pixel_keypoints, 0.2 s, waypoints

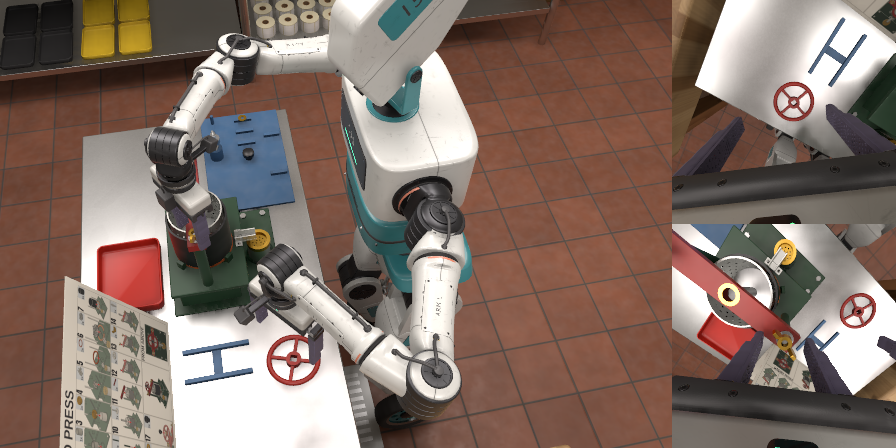R -290 16 1365, -2 58 82, 68 60 -41, 63. L -94 219 1316, -1 57 82, -77 -53 36, 128. Base. Camera 1409, 1 -57 -82

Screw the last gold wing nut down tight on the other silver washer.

R347458500348504492366517508 L448622500424633500480699500 B500500500
